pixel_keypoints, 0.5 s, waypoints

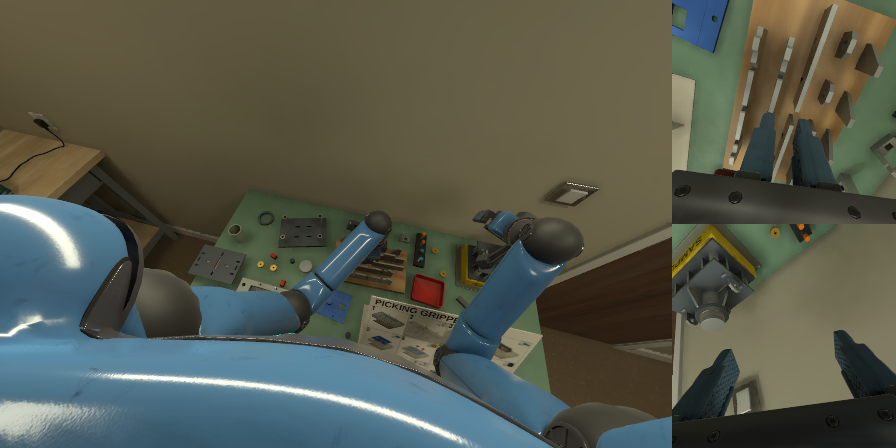R 405 14 601, 26 -5 96, -77 -61 18, 94. L 115 118 848, -1 53 85, 10 -84 53, 21. Base. Camera 902, 0 -53 -85

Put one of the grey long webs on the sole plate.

R681513500 L538533501534548501533564501 B500500500
